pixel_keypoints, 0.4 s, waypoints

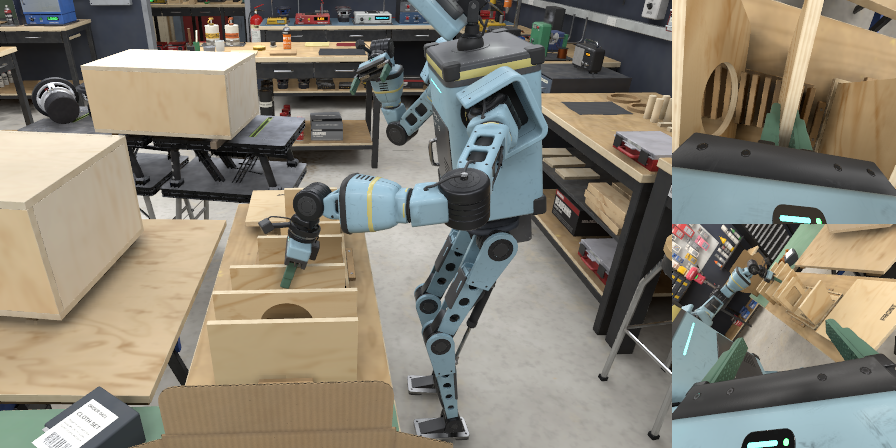R 104 -456 1692, -28 75 -60, -78 19 60, 110. L -114 128 1180, -32 84 43, -4 -47 88, 12. Base. Camera 1606, 0 -88 -47

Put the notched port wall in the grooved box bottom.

R539260500 L462425438446495436445502444 B500500500
